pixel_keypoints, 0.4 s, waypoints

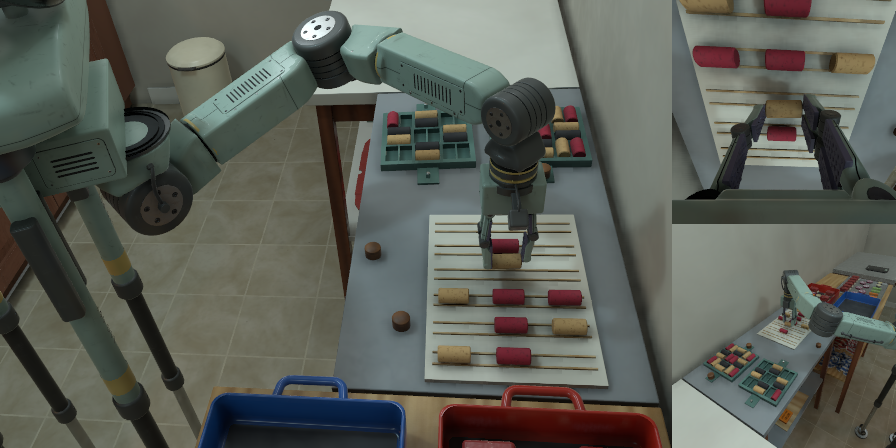R 256 39 1020, 11 74 67, -99 3 13, 44. Base. Camera 795, -11 -74 -66

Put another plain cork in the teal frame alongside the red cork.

R653376530668464534632476521 B500500500
